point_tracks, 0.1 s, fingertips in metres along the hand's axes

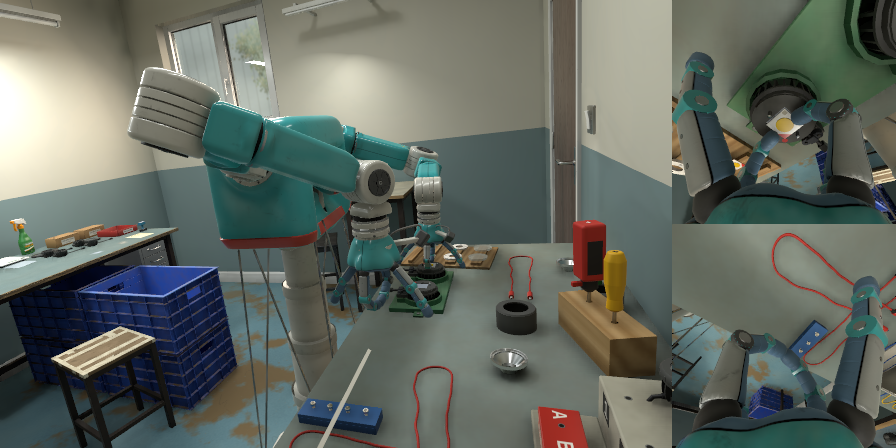R 72 140 697, 12 97 22, -53 25 -81, 0, tips 0 -6 110, 86 0 116, 0 5 110, -86 0 116. L 261 114 1149, 9 95 29, -36 30 -88, 23, tips 0 19 112, 86 0 116, 0 -17 112, -87 0 115. Base. Camera 453, -13 -97 -23
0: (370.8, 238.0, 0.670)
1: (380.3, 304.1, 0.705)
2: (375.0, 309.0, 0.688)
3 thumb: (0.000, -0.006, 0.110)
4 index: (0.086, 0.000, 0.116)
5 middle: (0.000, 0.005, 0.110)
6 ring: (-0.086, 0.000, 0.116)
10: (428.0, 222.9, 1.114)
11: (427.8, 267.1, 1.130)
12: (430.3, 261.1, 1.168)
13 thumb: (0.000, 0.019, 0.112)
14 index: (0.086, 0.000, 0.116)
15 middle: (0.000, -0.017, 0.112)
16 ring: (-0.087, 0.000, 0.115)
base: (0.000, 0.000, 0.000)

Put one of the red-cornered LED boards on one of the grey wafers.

0: (370.7, 238.0, 0.670)
1: (380.3, 304.1, 0.705)
2: (374.9, 309.1, 0.688)
3 thumb: (0.000, -0.004, 0.110)
4 index: (0.086, 0.000, 0.117)
5 middle: (0.000, 0.002, 0.109)
10: (428.6, 223.0, 1.112)
11: (428.9, 266.3, 1.134)
12: (430.5, 262.4, 1.159)
13 thumb: (0.000, 0.015, 0.110)
14 index: (0.086, 0.000, 0.115)
15 middle: (0.000, -0.012, 0.109)
